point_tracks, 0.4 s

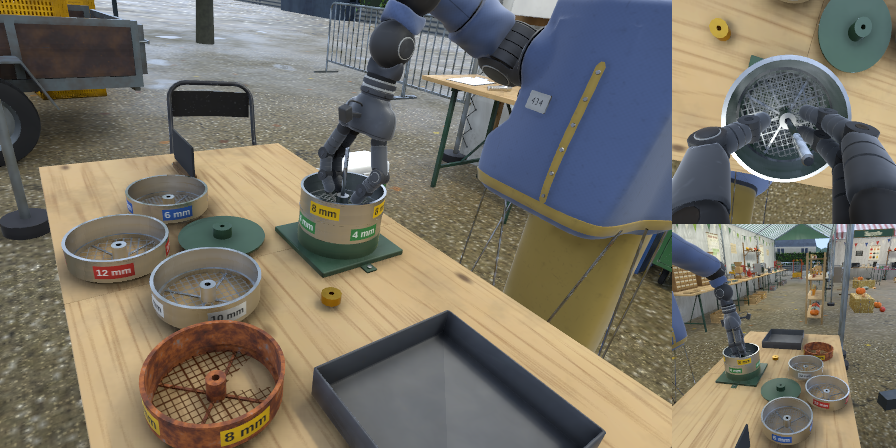R 20 -68 826, -28 89 37, -71 -45 55, 36, tips 0 -29 177, 15 29 178, -15 29 178. Camera 445, 9 -88 -46
0: (365.0, 126.3, 0.782)
1: (356.5, 193.5, 0.811)
2: (335.4, 181.6, 0.841)
3: (0.000, -0.029, 0.177)
4: (0.015, 0.029, 0.178)
5: (-0.015, 0.029, 0.178)

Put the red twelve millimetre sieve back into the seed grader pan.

0: (370.9, 78.7, 0.744)
1: (361.6, 151.0, 0.773)
2: (339.4, 140.2, 0.803)
3: (0.000, -0.029, 0.176)
4: (0.015, 0.028, 0.178)
